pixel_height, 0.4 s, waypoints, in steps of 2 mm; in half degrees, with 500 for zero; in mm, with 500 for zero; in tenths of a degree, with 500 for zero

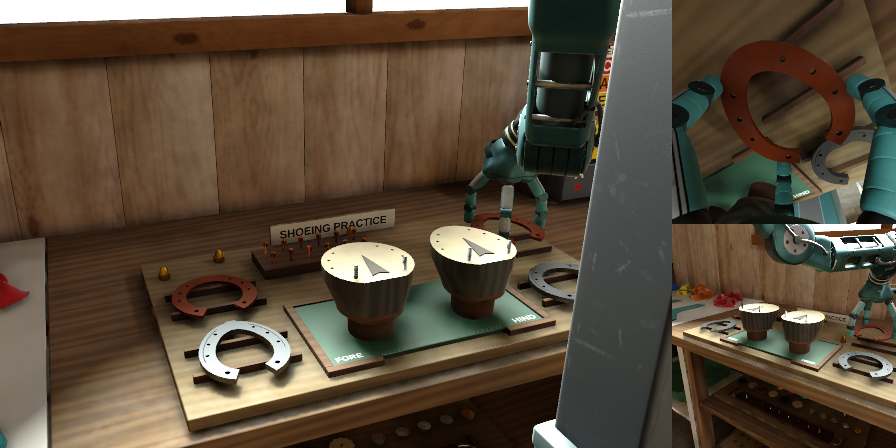R 303 465 1127, 0 100 0, 72 0 -69, 126, tips 0 -71 153, 62 36 154, -62 36 154. Base. Camera 1417, 0 38 92, 100 0 0

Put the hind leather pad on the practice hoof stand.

R489203515500500500485t500515501i478487502m521488502 B500500500
